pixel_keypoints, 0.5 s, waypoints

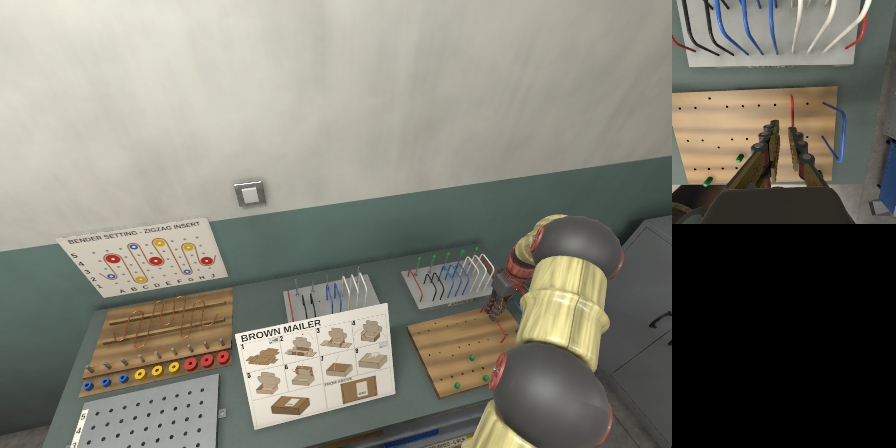R 521 287 1053, -1 75 66, 97 -16 19, 14. Base. Camera 1898, 0 -74 -67

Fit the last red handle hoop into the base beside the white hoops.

R673600509656634509665631509 B500500500
